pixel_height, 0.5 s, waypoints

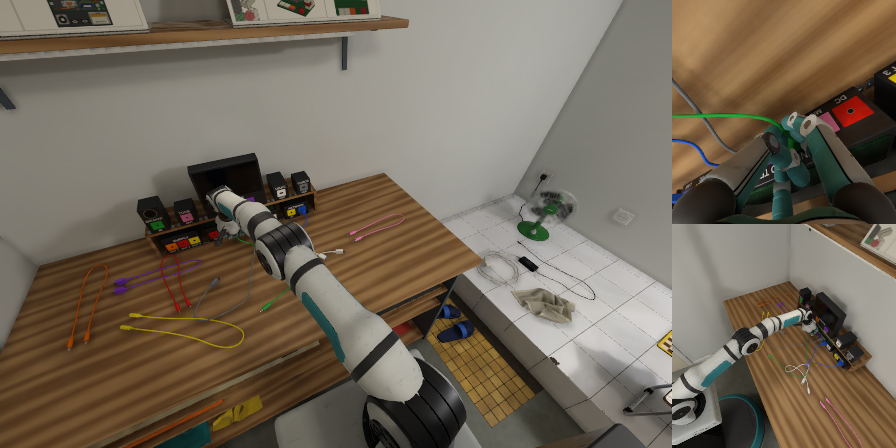R -401 744 741, -15 94 31, -41 -34 85, 22, tips 0 28 100, 9 -3 147, 10 10 147, -12 9 147, -10 -3 147. Base. Camera 783, 0 68 73, 100 0 0

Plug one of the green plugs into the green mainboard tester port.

R235232041500500500484t500500499i487506491m491497496r509495495l508507494 B500500500
